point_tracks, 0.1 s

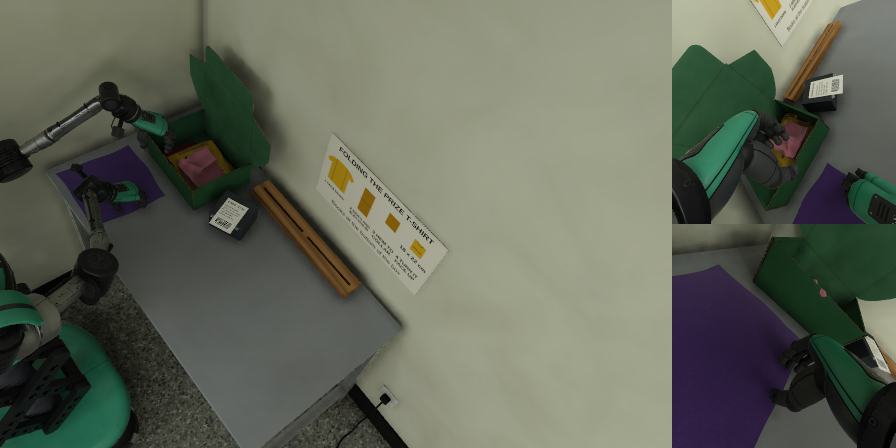R -669 -63 1723, -18 52 83, 69 -53 49, 39, tips 15 20 124, 21 74 126, 4 74 126, -12 75 122, -27 76 109. L -533 -226 1595, -20 53 83, -96 5 -27, 40, tips 15 -19 124, 21 -74 126, 4 -74 125, -13 -74 122, -28 -77 109. Base. Camera 1534, 19 -53 -82
0: (121.2, 181.5, 1.623)
1: (118.5, 208.2, 1.708)
2: (134.8, 198.8, 1.737)
3: (0.015, 0.020, 0.124)
4: (0.021, 0.074, 0.126)
5: (0.004, 0.074, 0.126)
6: (-0.012, 0.075, 0.122)
7: (-0.027, 0.076, 0.109)
10: (152.8, 119.4, 1.496)
11: (145.4, 147.2, 1.587)
12: (166.5, 147.0, 1.603)
13: (0.015, -0.019, 0.124)
14: (0.021, -0.074, 0.126)
15: (0.004, -0.074, 0.125)
16: (-0.013, -0.074, 0.122)
17: (-0.028, -0.077, 0.109)
base: (0.000, 0.000, 0.000)

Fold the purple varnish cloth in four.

0: (120.8, 182.4, 1.627)
1: (118.2, 209.0, 1.712)
2: (134.4, 199.7, 1.741)
6: (-0.012, 0.074, 0.122)
10: (152.7, 119.4, 1.496)
11: (145.3, 147.2, 1.587)
12: (166.4, 147.0, 1.603)
13: (0.015, -0.020, 0.124)
14: (0.021, -0.073, 0.126)
